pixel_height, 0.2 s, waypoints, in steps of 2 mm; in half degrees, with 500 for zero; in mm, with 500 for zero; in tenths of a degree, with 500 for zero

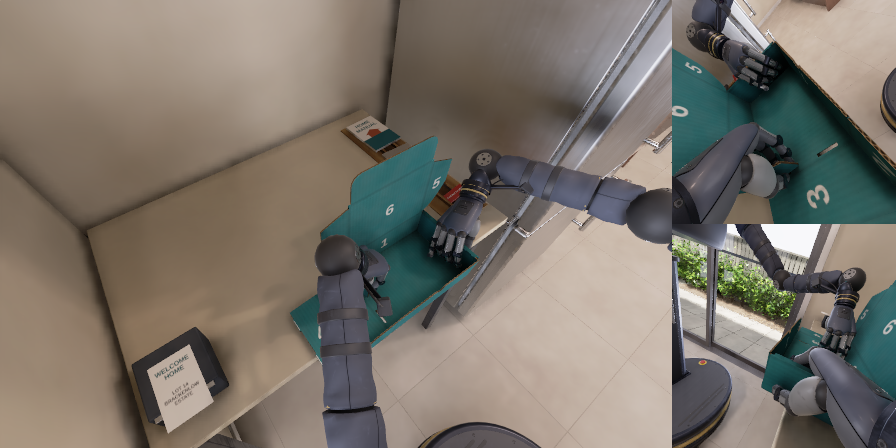R 276 652 399, 4 89 -46, -72 -29 -63, 3, tips 23 46 122, 22 66 124, 5 62 121, -16 59 117, -32 99 105. L 49 652 323, -18 98 -2, -77 -15 -62, 0, tips 5 -36 123, 24 -49 121, 4 -49 119, -13 -111 121, -28 -104 103. Base. Camera 1474, -1 79 61, 100 2 0

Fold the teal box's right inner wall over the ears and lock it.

R457261402491506493497t499507497i500499500m500498499r500498499l501500500 L364287409499501499500t503482494i499504498m501504498r500500500l500499499 B500500500
